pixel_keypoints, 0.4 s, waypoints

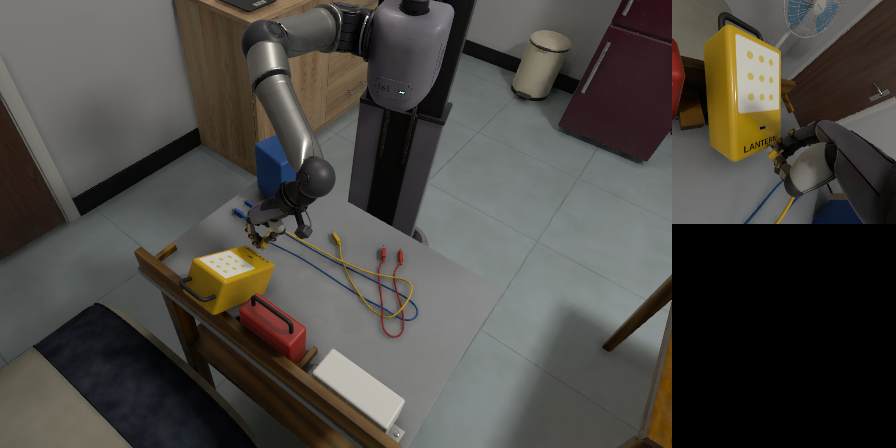R -142 36 910, -5 70 71, -98 -16 8, 2, tips 13 36 95, 21 52 107, 5 51 106, -8 34 56. Base. Camera 788, 7 -68 -73

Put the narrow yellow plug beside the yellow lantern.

R451486545438542540430538533t501503499i500498499m500497498r500500501 B500500500
